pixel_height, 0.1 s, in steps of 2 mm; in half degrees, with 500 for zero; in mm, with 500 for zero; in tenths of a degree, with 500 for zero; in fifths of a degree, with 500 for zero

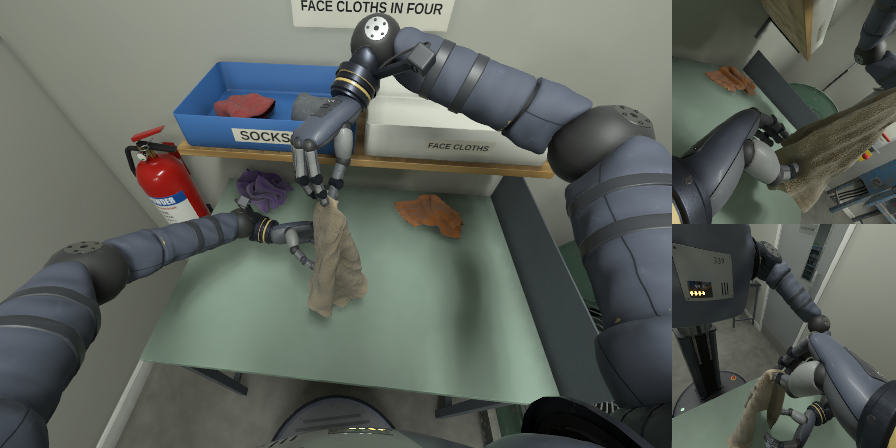R -14 295 291, 4 91 -42, -83 -21 -52, 0, tips 18 40 124, 22 55 126, 5 51 125, -12 47 122, -28 49 109. L -31 527 323, 60 10 -79, -80 0 -60, 42, tips 15 -18 124, 21 -75 125, 4 -75 125, -13 -76 122, -28 -78 109. Base. Head -6 52. Camera 1488, 0 78 62, 100 0 0

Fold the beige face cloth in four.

R326193596t501534481i497478489m499491495r500500500l500501500 L320257480500500500493t500497500i500505500m500505500r500505500l500505500 B500500500 E499500
